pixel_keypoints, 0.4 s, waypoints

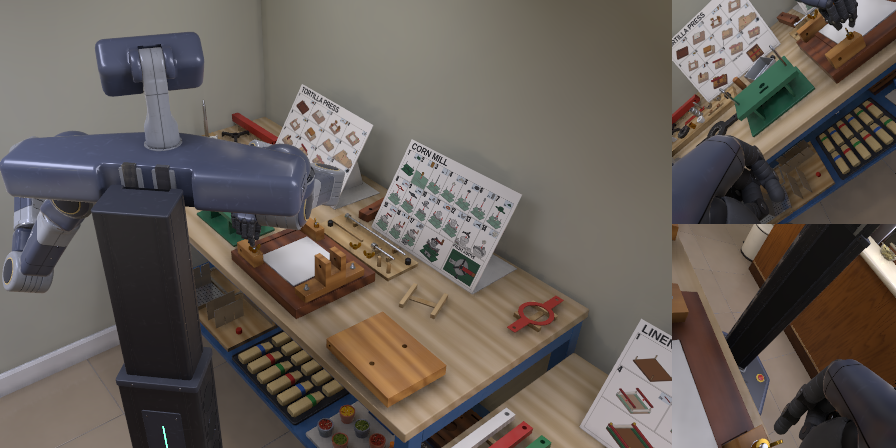R -226 42 1880, -2 84 54, -29 51 -81, 7, tips 15 31 124, 16 62 126, 6 44 74, -10 40 66, -22 39 60. L -646 -29 1804, -1 84 54, -79 33 -52, 9, tips 18 -30 107, 18 -64 108, 7 -44 74, -10 -40 66, -21 -39 60. Base. Camera 1172, 1 -84 -54

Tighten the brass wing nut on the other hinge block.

R416468502420520500417526503i500501500m500500500r500499500l500500500 L250423500252486499265479501t500500501i500500500m500500500r500500500l500499499 B500500500
